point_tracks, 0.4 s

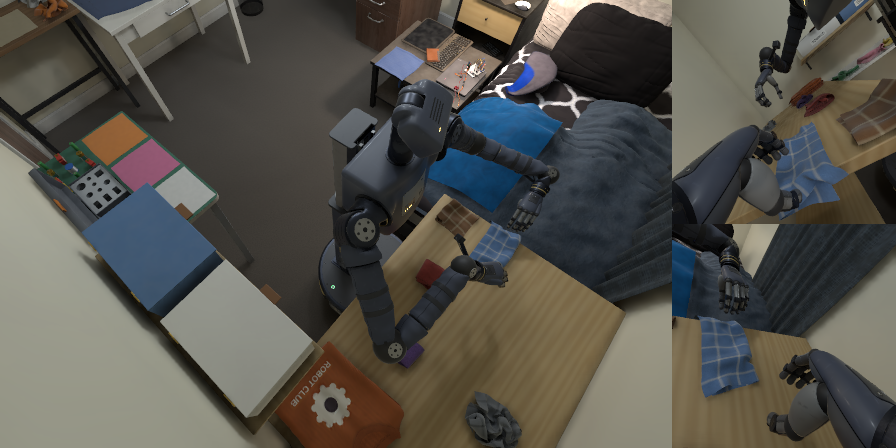R 505 177 1208, 17 42 89, 98 -17 -11, 50, tips 15 15 124, 21 79 125, 4 79 126, -13 80 121, -28 82 110. L 693 -5 1400, -29 77 58, 51 -39 77, 51, tips 15 -14 125, 21 -80 126, 4 -80 125, -13 -81 122, -28 -82 109. Base. Camera 1310, -3 -44 -90
0: (491.8, 264.1, 1.101)
1: (473.5, 276.8, 1.212)
2: (494.5, 273.6, 1.204)
3: (0.015, 0.015, 0.124)
4: (0.021, 0.079, 0.125)
5: (0.004, 0.079, 0.126)
6: (-0.013, 0.080, 0.121)
7: (-0.028, 0.082, 0.110)
10: (529.6, 197.1, 1.331)
11: (512.4, 218.3, 1.427)
12: (510.1, 225.3, 1.372)
13: (0.015, -0.014, 0.125)
14: (0.021, -0.080, 0.126)
15: (0.004, -0.080, 0.125)
16: (-0.013, -0.081, 0.122)
17: (-0.028, -0.082, 0.109)
base: (0.000, 0.000, 0.000)

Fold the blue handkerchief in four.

0: (491.9, 264.1, 1.101)
1: (473.4, 276.9, 1.212)
2: (494.6, 273.6, 1.204)
3: (0.015, 0.014, 0.124)
4: (0.021, 0.080, 0.125)
5: (0.004, 0.080, 0.126)
6: (-0.013, 0.080, 0.122)
10: (525.1, 201.5, 1.368)
11: (508.3, 222.6, 1.462)
12: (506.1, 228.9, 1.406)
14: (0.021, -0.079, 0.126)
16: (-0.013, -0.080, 0.122)
